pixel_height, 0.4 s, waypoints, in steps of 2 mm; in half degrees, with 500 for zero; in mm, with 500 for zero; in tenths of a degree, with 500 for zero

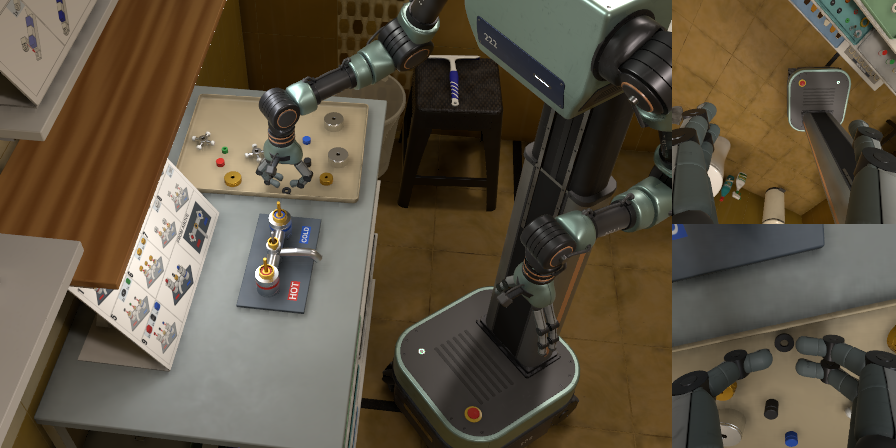R -127 1366 1287, 1 100 0, -96 1 27, 20, tips 0 -19 130, 12 18 130, -12 18 130. L 351 1277 852, 0 100 2, -48 -2 88, 126, tips 0 75 145, 12 -74 147, -12 -74 147. Base. Camera 2244, 0 76 65, 100 1 0

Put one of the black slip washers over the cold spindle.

R286190427500500500499t500500500i500500500m500500500 L523317483500500500500 B500500500
